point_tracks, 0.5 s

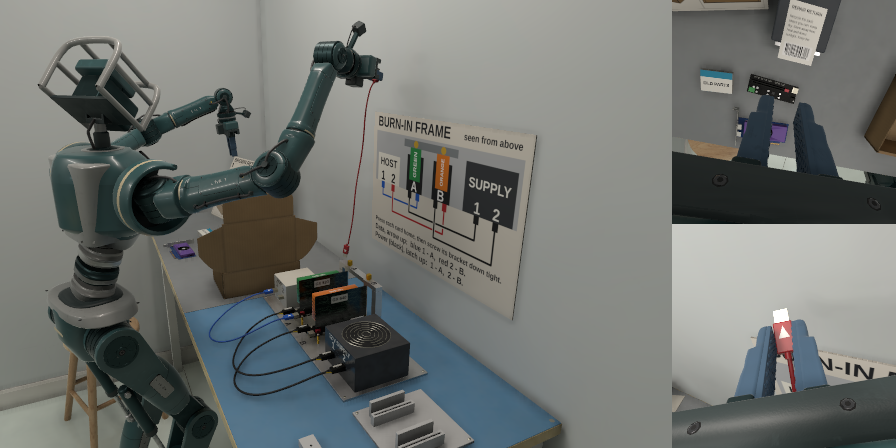R 102 -388 1245, 55 -4 83, 82 17 -54, 15. L -391 -272 1812, 10 93 35, 46 27 -85, 19. Base. Camera 669, 0 -95 -31
0: (349.8, 64.2, 1.145)
1: (368.3, 75.0, 1.255)
2: (379.8, 75.0, 1.236)
10: (226.7, 120.0, 1.770)
11: (233.8, 152.4, 1.796)
12: (231.0, 150.9, 1.828)
base: (0.000, 0.000, 0.000)

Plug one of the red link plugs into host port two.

0: (348.8, 37.6, 1.114)
1: (375.3, 49.3, 1.211)
2: (381.7, 49.1, 1.199)
10: (226.6, 119.9, 1.770)
11: (233.7, 152.4, 1.796)
12: (231.0, 150.9, 1.828)
